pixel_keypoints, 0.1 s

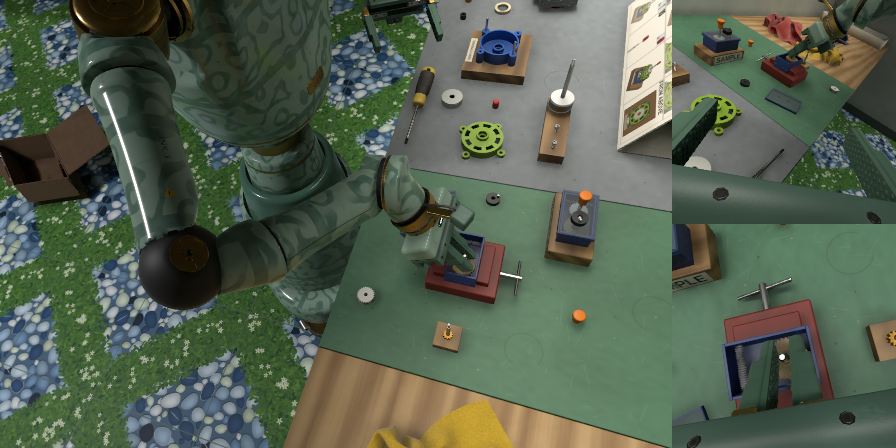R 205 56 787, 67 53 52, -33 84 -44, 11. L 136 -351 942, 22 92 -32, -98 21 -7, 110. Base. Camera 798, -16 -51 -84

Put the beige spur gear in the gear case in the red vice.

R583493507627545503625562509 L554153500 B500500500
